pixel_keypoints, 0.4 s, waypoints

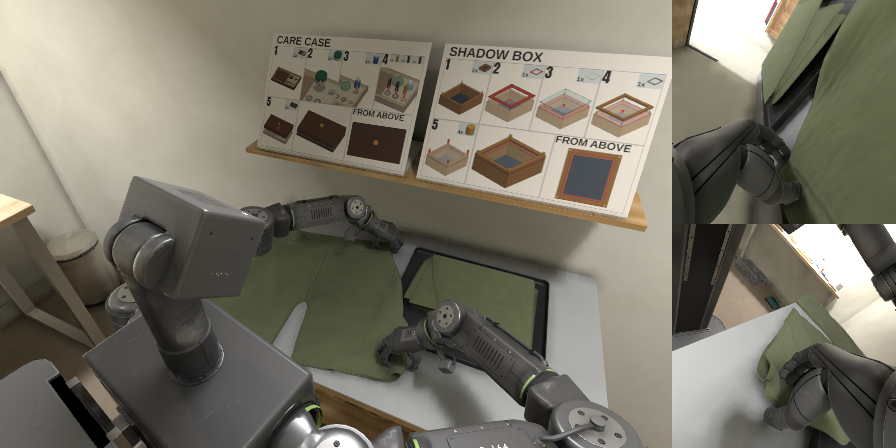R 142 316 852, 3 79 61, -95 -16 25, 39, tips 12 13 104, 17 65 105, 3 65 105, -10 66 102, -23 68 92. L 155 77 1165, 14 61 78, -97 -8 23, 35, tips 11 -16 104, 18 -64 105, 3 -64 105, -11 -65 102, -23 -67 92. Base. Camera 782, -3 -80 -60

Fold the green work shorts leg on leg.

R566660504573714504551705501t501511499i500495500m500499501r500494500l500494500 L548502503541535502556538504t501491498i500503499m500503499r500506500l500505500 B500500500
